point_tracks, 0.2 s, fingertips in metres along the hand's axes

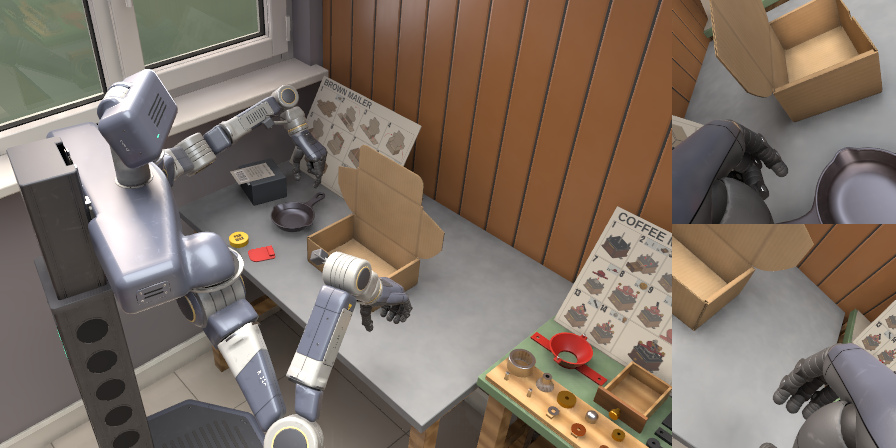R 87 196 1373, -1 79 61, 70 -43 57, 35, tips 15 22 124, 21 71 126, 4 72 126, -13 72 122, -27 75 109. L -82 -125 1899, -11 86 49, -82 -36 45, 31, tips 15 -15 124, 16 -79 125, 6 -43 73, -10 -40 66, -21 -39 59. Base. Camera 1175, 1 -79 -61
0: (380.0, 274.8, 1.300)
1: (368.3, 325.1, 1.357)
2: (385.9, 311.5, 1.389)
3 thumb: (0.015, 0.022, 0.124)
4 index: (0.021, 0.071, 0.126)
5 middle: (0.004, 0.072, 0.126)
6 ring: (-0.013, 0.072, 0.122)
7 little: (-0.027, 0.075, 0.109)
10: (309.9, 140.3, 1.840)
11: (299.0, 176.3, 1.911)
12: (313.4, 182.2, 1.887)
13 thumb: (0.015, -0.015, 0.124)
14 index: (0.016, -0.079, 0.125)
15 middle: (0.006, -0.043, 0.073)
16 ring: (-0.010, -0.040, 0.066)
17 little: (-0.021, -0.039, 0.059)
base: (0.000, 0.000, 0.000)

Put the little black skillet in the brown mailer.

0: (380.0, 274.7, 1.300)
1: (368.3, 325.0, 1.358)
2: (385.8, 311.5, 1.389)
3 thumb: (0.014, 0.022, 0.124)
5 middle: (0.004, 0.071, 0.126)
6 ring: (-0.013, 0.072, 0.121)
10: (313.7, 144.1, 1.857)
11: (303.2, 179.4, 1.928)
12: (315.8, 185.4, 1.905)
13 thumb: (0.015, -0.018, 0.124)
14 index: (0.015, -0.075, 0.125)
15 middle: (0.006, -0.044, 0.075)
16 ring: (-0.009, -0.040, 0.066)
17 little: (-0.021, -0.039, 0.060)
